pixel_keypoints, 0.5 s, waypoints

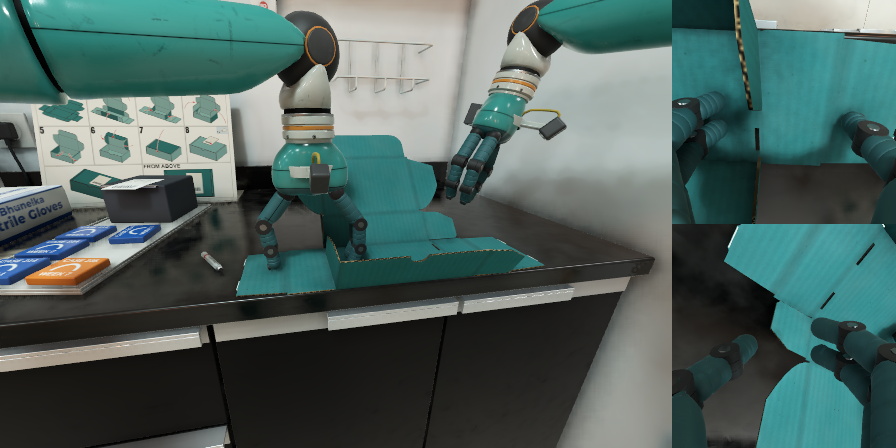R 212 -52 441, -28 91 30, -65 5 -76, 40, tips 0 -29 145, 12 28 146, -12 28 146. L -30 42 363, 1 94 34, -99 7 -15, 87, tips 0 53 146, 12 -51 147, -12 -52 147. Base. Head -3 20. Camera 182, 0 -94 -34

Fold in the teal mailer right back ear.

R647388541620492532611493544t500500499i500500500m500500501 L473422510435560505517550508t500500500i500497500m500498500 B500500500
